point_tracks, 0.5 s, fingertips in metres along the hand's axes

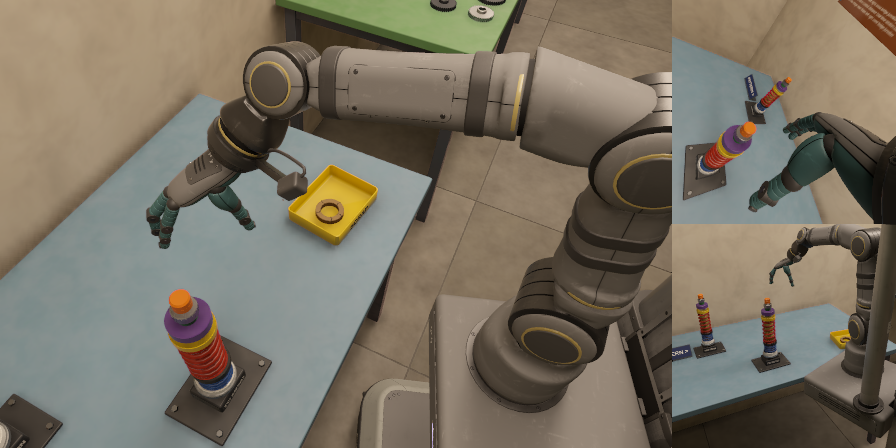R -154 7 573, -4 61 79, -97 16 -17, 81, tips 13 -10 103, 20 89 104, 5 89 105. Base. Camera 852, 4 -60 -80
0: (184.7, 156.3, 0.478)
1: (248.1, 222.3, 0.581)
2: (161.8, 236.2, 0.564)
3 thumb: (0.013, -0.010, 0.103)
4 index: (0.020, 0.089, 0.104)
5 middle: (0.005, 0.089, 0.105)
base: (0.000, 0.000, 0.000)

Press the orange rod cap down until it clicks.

0: (227.0, 111.7, 0.506)
1: (280.4, 182.2, 0.610)
2: (199.3, 194.3, 0.593)
3 thumb: (0.013, -0.011, 0.104)
4 index: (0.020, 0.089, 0.105)
5 middle: (0.005, 0.090, 0.106)
